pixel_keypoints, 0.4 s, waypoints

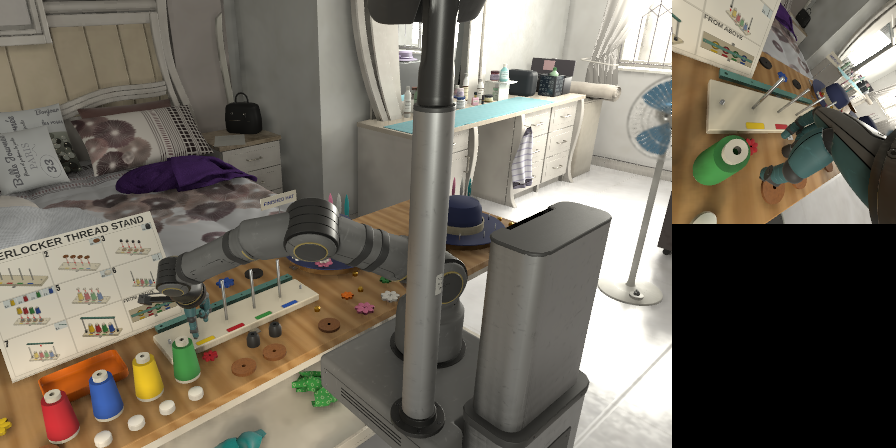R -304 228 1141, 2 91 40, 12 -40 91, 33, tips 12 8 105, 13 70 105, 5 37 62. Base. Camera 784, -2 -91 -40

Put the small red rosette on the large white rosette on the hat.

R380596533376672534391651533t500500500i500500500m500500499
